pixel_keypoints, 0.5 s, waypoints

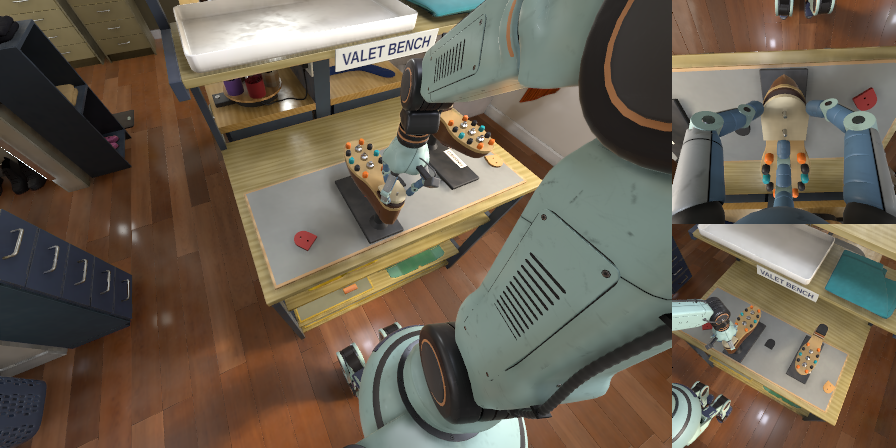R 146 -85 597, -1 54 84, -99 -12 6, 56, tips 0 -35 147, 32 18 146, -32 18 146. Base. Camera 661, 0 -54 -84

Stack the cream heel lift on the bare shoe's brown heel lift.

R569395517569453515544449514t500505498i493496498m506497499 B500500500
